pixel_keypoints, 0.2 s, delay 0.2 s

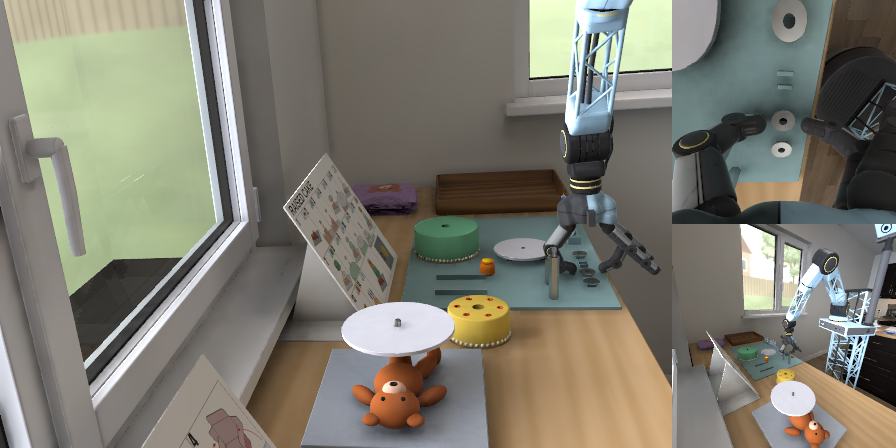R 526 99 1487, 13 94 30, 98 -7 -20, 42, tips 0 -34 158, 30 124 157, 0 31 160, -30 123 159. Camera 1398, -9 -95 -31

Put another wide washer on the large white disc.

R748489500735571500762569501t500507500i500500500m500495500r500503498
